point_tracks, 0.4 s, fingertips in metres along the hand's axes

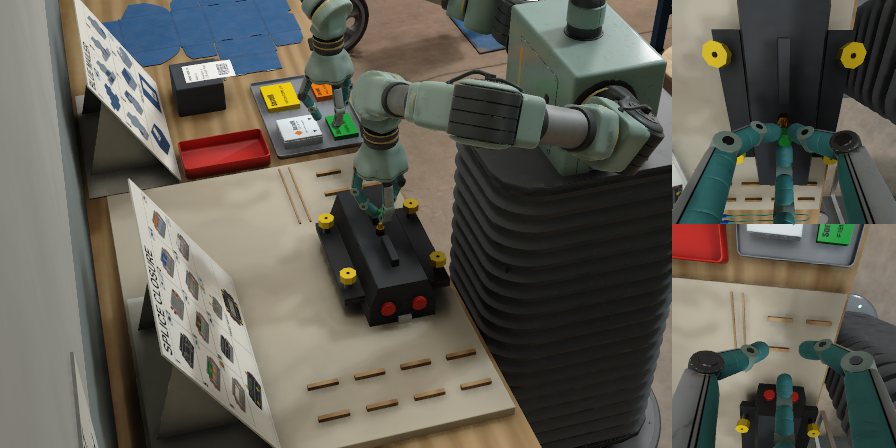R -11 -218 2072, 3 78 62, 99 9 -15, 36, tips 0 -26 146, 23 13 146, -22 14 147. L 79 -24 1839, 2 78 63, 71 -45 54, 10, tips 0 13 146, 11 -6 145, -12 -7 145. Base. Camera 1291, -2 -78 -62
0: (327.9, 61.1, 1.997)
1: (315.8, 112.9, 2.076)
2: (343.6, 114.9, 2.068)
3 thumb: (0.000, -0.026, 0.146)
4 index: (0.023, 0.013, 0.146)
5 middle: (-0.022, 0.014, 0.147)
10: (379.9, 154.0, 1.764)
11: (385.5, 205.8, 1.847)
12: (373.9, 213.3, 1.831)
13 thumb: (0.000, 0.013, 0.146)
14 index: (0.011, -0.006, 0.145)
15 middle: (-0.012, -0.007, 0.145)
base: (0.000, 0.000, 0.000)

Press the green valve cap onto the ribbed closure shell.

0: (327.7, 61.2, 1.997)
1: (315.7, 113.1, 2.076)
2: (343.5, 115.0, 2.068)
4 index: (0.023, 0.012, 0.147)
10: (379.3, 161.4, 1.775)
11: (382.1, 213.5, 1.856)
12: (376.0, 219.3, 1.844)
13 thumb: (0.000, 0.006, 0.142)
14 index: (0.002, 0.000, 0.140)
15 middle: (-0.002, -0.002, 0.139)
